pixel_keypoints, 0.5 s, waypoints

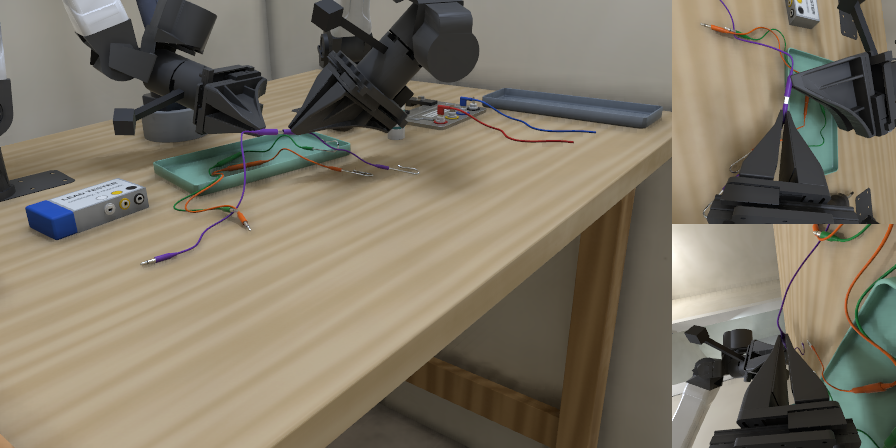R -92 -109 750, 83 40 -38, -21 86 46, 5. L -42 -115 762, -67 70 25, -44 -65 62, 5. Camera 266, -4 -92 -40

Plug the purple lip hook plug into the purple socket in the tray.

R341305500421343503418367499 L530231497456342495463357499
